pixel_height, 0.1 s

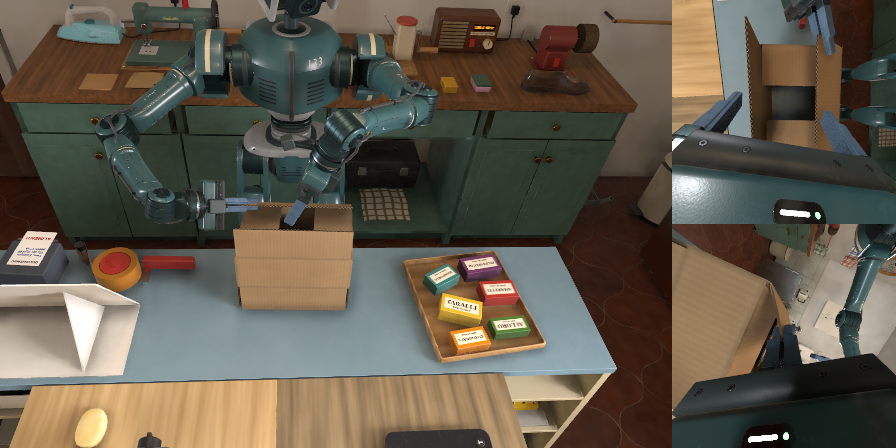R -151 827 911, 88 27 38, -1 -80 60, 3. L -37 739 828, -41 91 1, 20 8 98, 110. Base. Camera 1056, 4 69 72, 100 -6 0

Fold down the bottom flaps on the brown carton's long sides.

R251204227501500500497 L298206308508478509500 B500500500
